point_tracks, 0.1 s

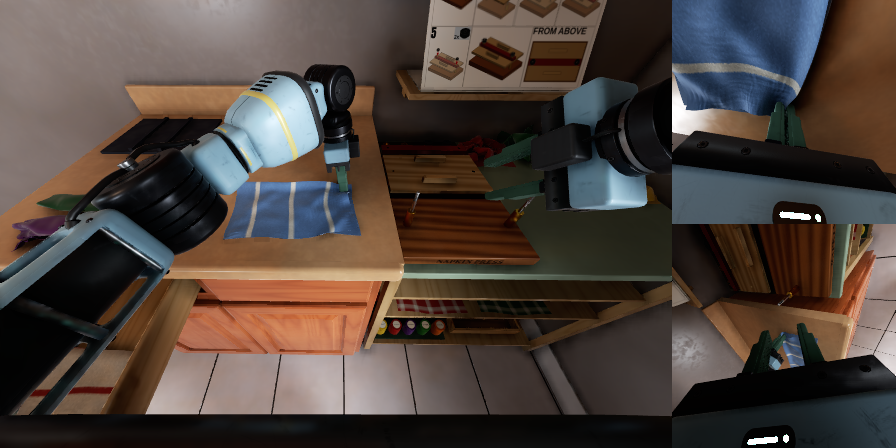R 223 -64 309, -20 6 98, -1 100 -7, 37. L 18 -94 540, 14 69 71, 3 -72 69, 2. Base. Head 0 49. Camera 1258, 0 -66 -75
0: (623.3, 139.9, 0.192)
1: (495.5, 156.8, 0.311)
2: (497.1, 197.2, 0.307)
10: (335.3, 136.0, 0.455)
11: (342.4, 181.3, 0.548)
12: (342.4, 186.8, 0.532)
base: (0.000, 0.000, 0.000)
head: (0.001, 0.848)

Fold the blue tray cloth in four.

0: (622.5, 139.9, 0.192)
1: (495.1, 156.8, 0.311)
2: (496.8, 197.1, 0.308)
10: (333.2, 135.2, 0.458)
11: (340.6, 180.6, 0.550)
12: (340.8, 185.7, 0.536)
head: (0.003, 0.848)
